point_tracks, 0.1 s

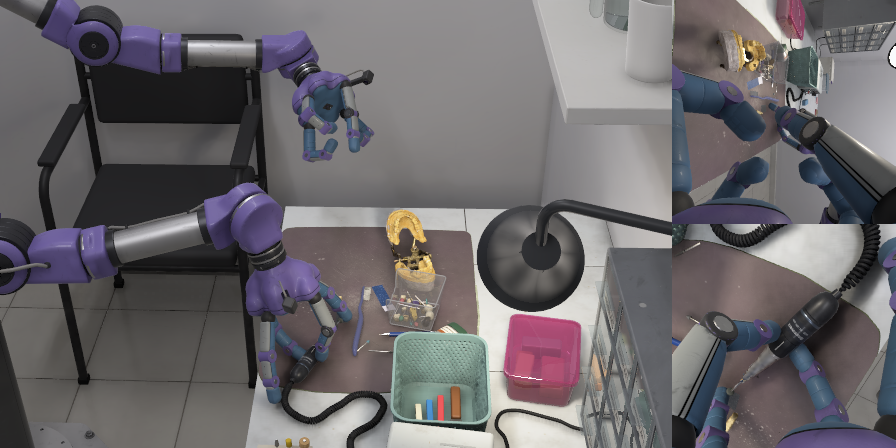R -42 217 1725, 36 86 35, -79 8 61, 18, tips 0 -18 177, 116 0 177, 2 19 178, -116 0 177. L 31 -152 1975, 44 74 -50, 63 -65 -41, 15, tips 0 1 179, 34 0 132, 0 -34 132, -34 0 132. Camera 1186, -2 -82 -57
0: (283.6, 291.8, 1.683)
1: (319.0, 351.5, 1.714)
2: (301.7, 351.5, 1.737)
3: (0.000, -0.018, 0.177)
4: (0.116, 0.000, 0.177)
5: (0.002, 0.019, 0.178)
6: (-0.116, 0.000, 0.177)
10: (323.9, 102.0, 2.035)
11: (356.9, 138.2, 1.968)
12: (345.2, 150.7, 1.982)
13: (0.000, 0.001, 0.179)
14: (0.034, 0.000, 0.132)
15: (0.000, -0.034, 0.132)
16: (-0.034, 0.000, 0.132)

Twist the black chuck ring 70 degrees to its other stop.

0: (283.5, 292.0, 1.682)
1: (315.6, 351.5, 1.718)
2: (305.0, 351.4, 1.732)
3: (0.000, -0.003, 0.168)
5: (0.003, -0.003, 0.165)
10: (323.9, 102.0, 2.035)
11: (356.8, 138.1, 1.968)
12: (345.2, 150.6, 1.982)
13: (0.000, 0.000, 0.179)
15: (0.000, -0.034, 0.133)
16: (-0.034, 0.000, 0.133)
